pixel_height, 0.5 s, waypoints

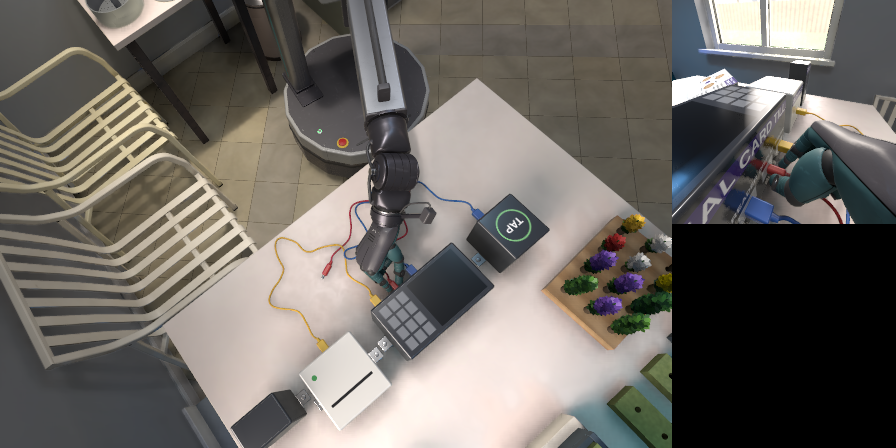R 26 859 174, 36 83 -43, -77 0 -64, 0, tips 17 38 123, 15 64 122, 7 33 70, -7 29 64, -17 31 56. Base. Camera 906, -10 94 33, 99 10 0

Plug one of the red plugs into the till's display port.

R393281047500500500511t498488499i499507500m500502509r498501509l499501509
